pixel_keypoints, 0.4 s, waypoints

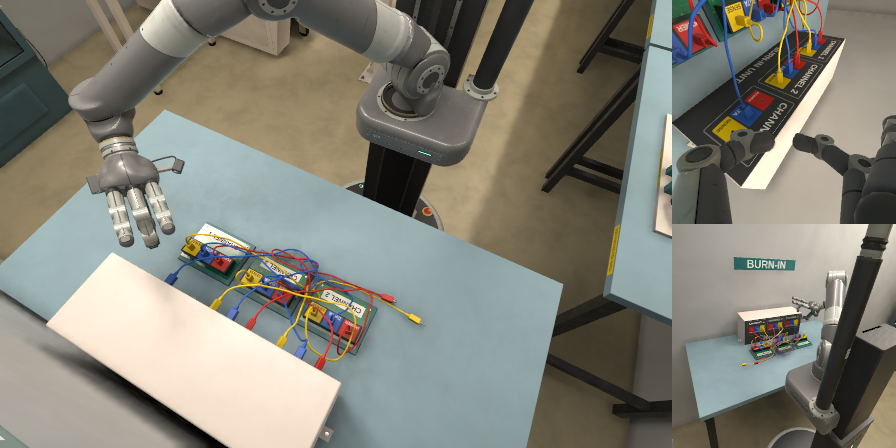R -343 41 678, 32 95 2, 41 -12 -90, 21, tips 0 -24 158, 30 124 158, 0 21 160, -30 124 158. Base. Camera 839, 1 -49 -87

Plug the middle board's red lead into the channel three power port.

R294455406318538483327548490t500499500i500501499m500501501r500501499 B500500500
